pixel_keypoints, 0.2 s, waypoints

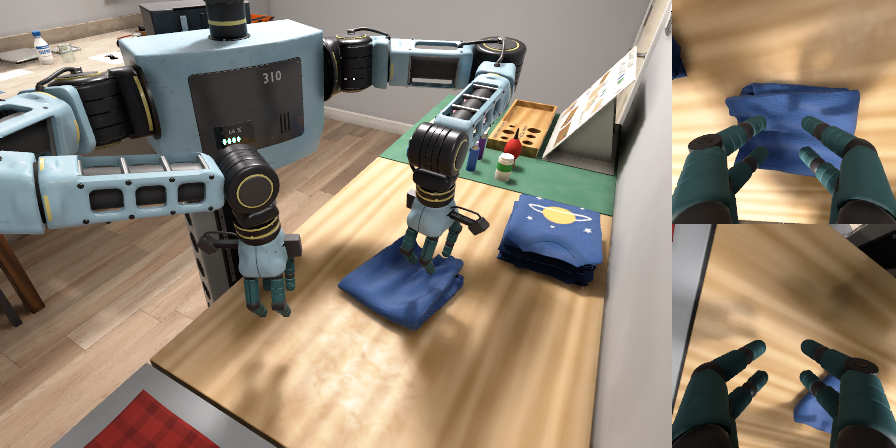R -93 112 650, 8 76 64, 5 -65 76, 34, tips 18 -26 131, 19 25 131, -19 25 131, -19 -25 131. L 168 55 746, 10 74 67, -67 55 -50, 34, tips 18 25 131, 19 -25 131, -19 -25 131, -19 25 131. Base. Camera 584, 0 -81 -58

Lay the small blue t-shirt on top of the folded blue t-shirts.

R447512544457610546464576536t500500499i500500500m500500500r500500500 L591484475578576475596546479t500500500i500500500m500500500r500500500 B500500500
